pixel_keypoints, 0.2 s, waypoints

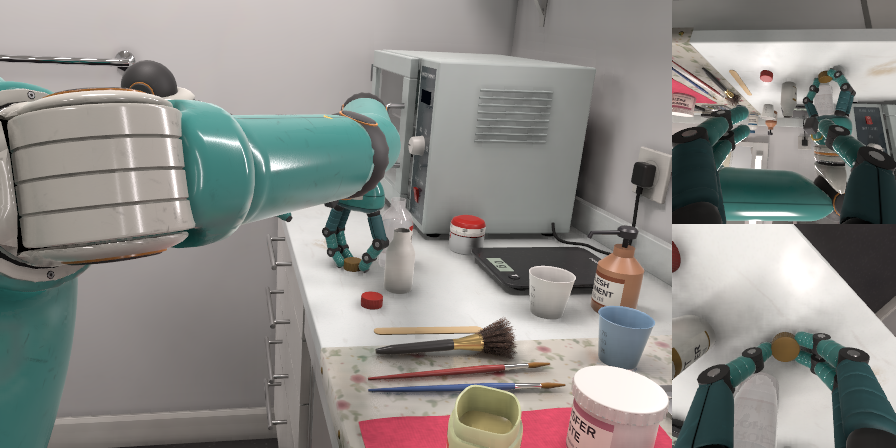R 30 58 1045, -5 95 30, -79 -22 58, 22, tips 0 -20 145, 12 20 147, -12 19 146. L -70 -39 904, 76 60 26, -8 -30 95, 77, tips 0 48 146, 12 -47 147, -12 -47 147. Camera 384, 5 -95 -30

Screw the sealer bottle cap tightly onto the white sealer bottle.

R522448501524556505511549496t500531483i500475489m500476490 L382378500450444502450472498t500500500i500500500m500500500
